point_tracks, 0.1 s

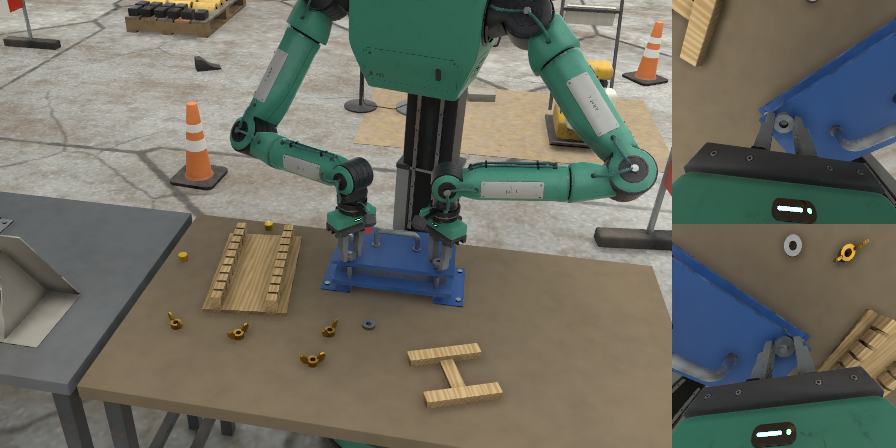R 35 70 1616, -1 85 53, -83 29 -48, 29. L 240 85 1581, -1 85 53, -57 -44 70, 27. Base. Camera 1879, 1 -85 -53
0: (350.8, 209.0, 1.553)
1: (357.8, 249.1, 1.628)
2: (341.1, 255.4, 1.604)
10: (442.6, 215.7, 1.518)
11: (431.0, 254.8, 1.597)
12: (444.5, 264.4, 1.565)
base: (0.000, 0.000, 0.000)

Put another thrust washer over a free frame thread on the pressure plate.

0: (351.0, 210.7, 1.555)
1: (360.1, 249.9, 1.633)
2: (339.0, 257.8, 1.603)
10: (442.7, 215.7, 1.517)
11: (434.9, 257.5, 1.588)
12: (440.8, 261.6, 1.574)
